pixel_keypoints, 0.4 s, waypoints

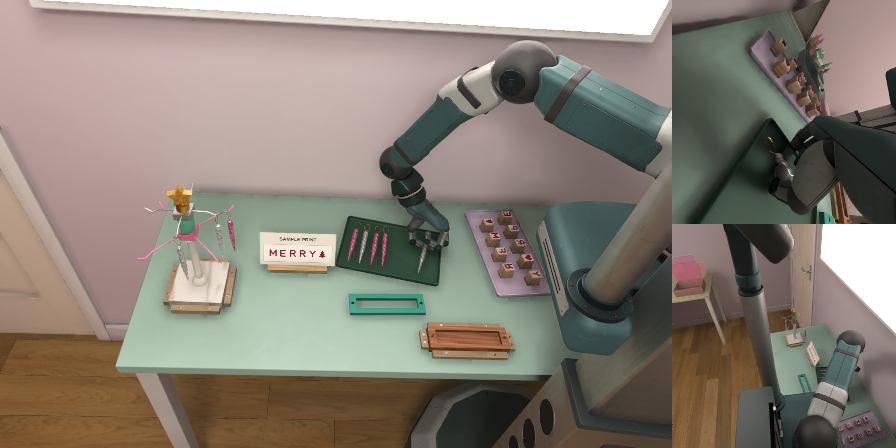R 215 65 1162, -15 87 47, 96 25 -15, 1, tips 18 34 106, 19 57 107, 6 44 68. Base. Camera 872, 6 -69 -72

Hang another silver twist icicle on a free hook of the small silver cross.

R600464488585529487590532488t500502499i500498499m500500497 B500500500
